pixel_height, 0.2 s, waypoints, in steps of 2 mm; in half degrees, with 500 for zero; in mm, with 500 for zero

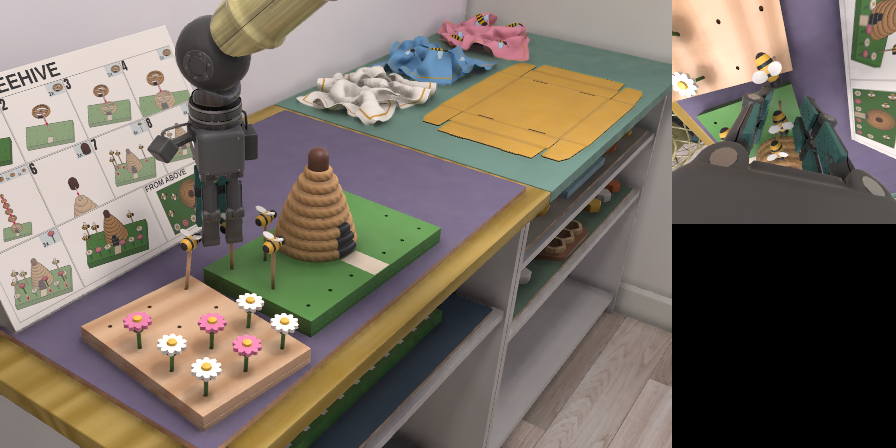R -127 543 961, 0 100 6, -31 -6 95, 37. Camera 1414, 2 49 87, 100 -5 0

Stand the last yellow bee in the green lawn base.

R218214440
